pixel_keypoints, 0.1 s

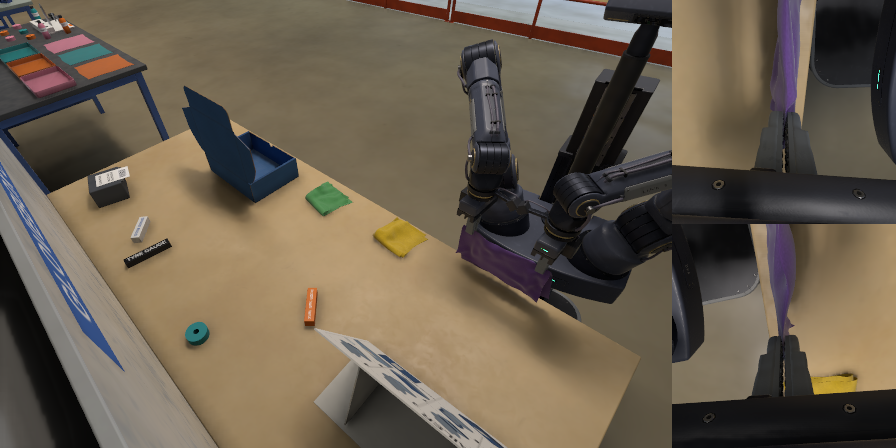R 359 11 1000, 7 70 71, -73 52 -45, 2. L 489 102 897, 7 71 70, 73 -52 45, 2. Base. Camera 1675, -6 -71 -70

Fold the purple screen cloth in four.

R647447514639496512636500515 L724501517708550514705556518
